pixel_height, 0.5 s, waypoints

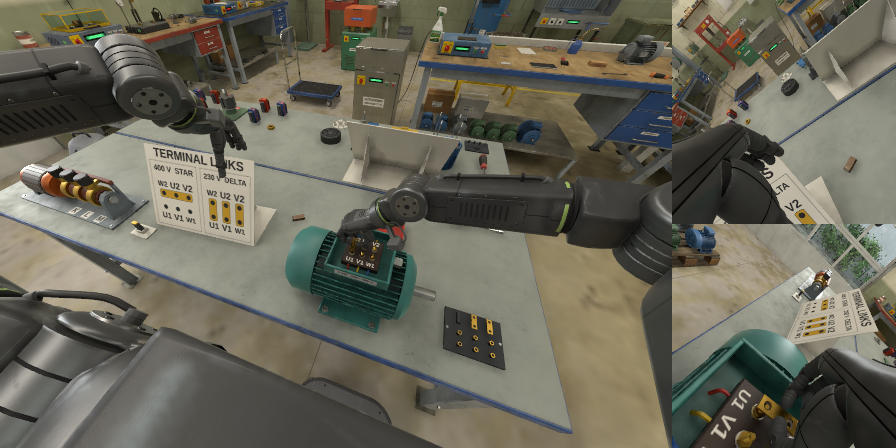R 42 451 313, 0 100 0, -94 0 34, 4, tips 15 27 91, 15 49 92, 6 38 53, -8 35 47, -18 35 43. L -219 275 412, 0 100 0, -12 0 -99, 81, tips 13 10 103, 18 -89 104, 3 -90 105, -11 -90 102, -24 -88 86. Base. Camera 678, 0 77 64, 100 0 0

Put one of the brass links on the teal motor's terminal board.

R352244223500500500496t500507497i501493497m500500500r500500500l500499501 L232158403500500500500 B500500500
